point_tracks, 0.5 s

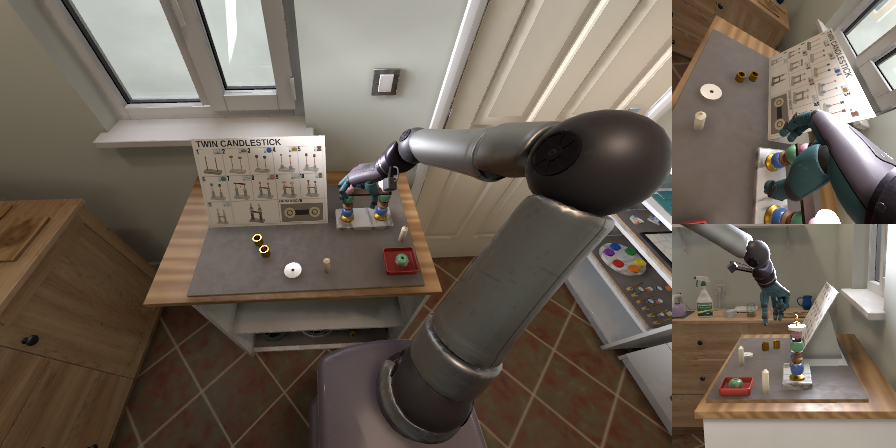R 65 -66 753, 0 62 79, -93 -29 22, 67, tips 15 6 124, 24 88 125, 6 88 125, -10 41 63, -22 40 57. Base. Head -4 52. Camera 753, 0 -62 -78
0: (360.8, 167.4, 0.659)
1: (372.0, 204.2, 0.743)
2: (343.3, 196.1, 0.763)
3: (0.015, 0.006, 0.124)
4: (0.024, 0.088, 0.125)
5: (0.006, 0.088, 0.125)
6: (-0.010, 0.041, 0.063)
7: (-0.022, 0.040, 0.057)
base: (0.000, 0.000, 0.000)
head: (-0.071, 0.901)

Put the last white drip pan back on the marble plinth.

0: (310.5, 211.8, 0.657)
1: (328.3, 239.3, 0.751)
2: (298.3, 238.7, 0.752)
6: (-0.010, 0.040, 0.066)
7: (-0.021, 0.040, 0.059)
